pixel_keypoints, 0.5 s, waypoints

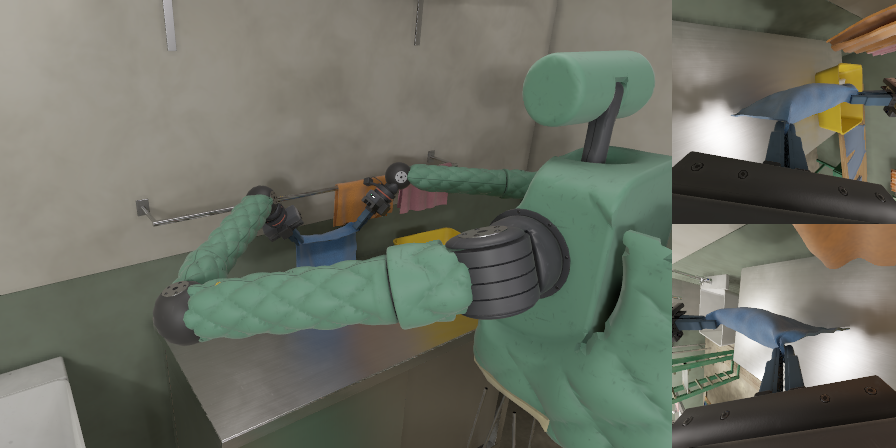R 70 7 1630, -63 77 10, 40 20 89, 4. L -113 49 1520, 43 53 73, 85 -50 -15, 3. Base. Camera 948, 3 -92 -40

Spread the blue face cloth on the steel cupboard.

R552483490528527489530529484 L449520487472550485468553484 B500500500
